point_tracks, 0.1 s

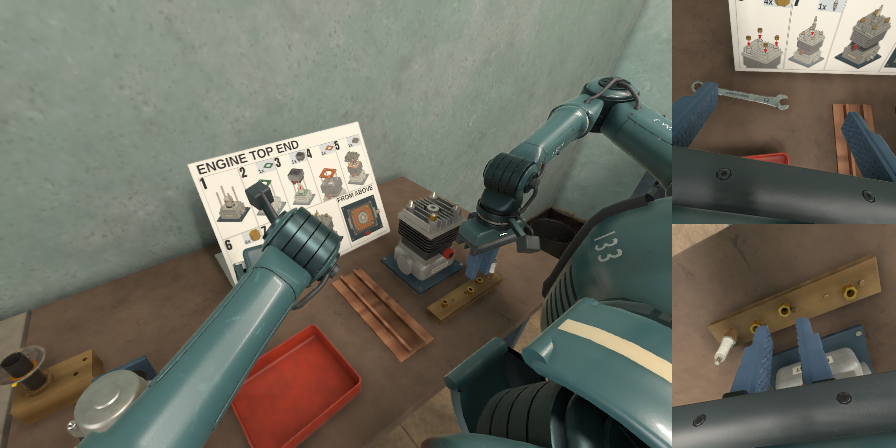R 283 91 618, 2 81 58, -92 25 -31, 23. L -86 63 502, -25 20 95, 92 -25 30, 110. Base. Camera 525, -2 -81 -58
0: (493.4, 219.4, 0.548)
1: (485.0, 265.6, 0.625)
2: (468.4, 271.8, 0.611)
10: (290.3, 254.4, 0.388)
11: (319.3, 251.1, 0.521)
12: (241.0, 273.9, 0.482)
base: (0.000, 0.000, 0.000)

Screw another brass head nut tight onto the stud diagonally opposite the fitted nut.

0: (490.3, 228.3, 0.559)
1: (482.5, 272.6, 0.636)
2: (466.1, 278.8, 0.623)
10: (290.3, 254.3, 0.388)
11: (319.3, 251.1, 0.521)
12: (241.0, 273.9, 0.482)
